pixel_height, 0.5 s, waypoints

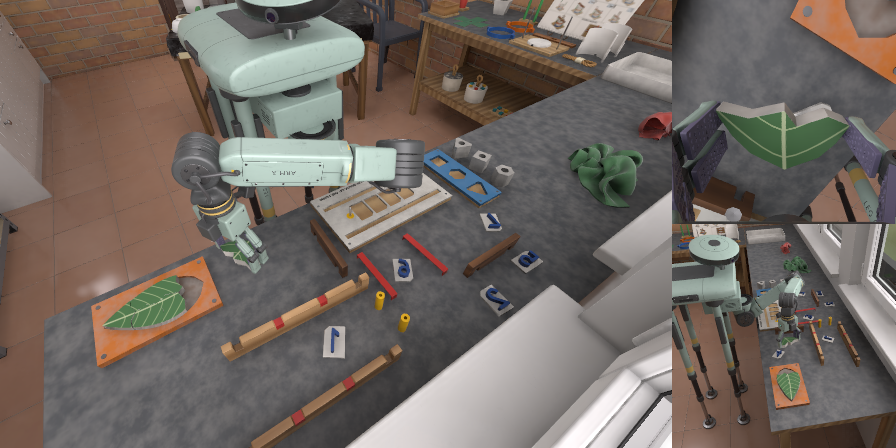R -219 536 391, 1 100 1, -87 0 49, 98. Base. Camera 638, -1 75 66, 100 2 0

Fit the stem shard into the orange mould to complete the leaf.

R184273076500545501489 B500500500
